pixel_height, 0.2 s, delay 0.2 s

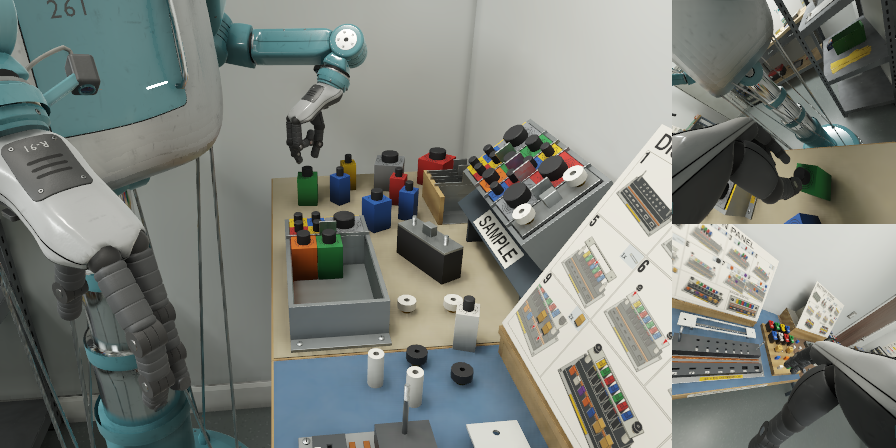R -147 240 301, 0 100 0, 77 0 -64, 96, tips 15 -12 123, 21 106 124, 4 106 125. L -62 407 1082, 0 100 0, 71 0 70, 13, tips 15 -27 124, 15 -67 126, 6 -43 74. Base. Camera 512, 0 46 89, 100 1 0

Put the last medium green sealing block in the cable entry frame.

R113337272 L306161087501500501505t500504500i499496499m500500499 B500500500
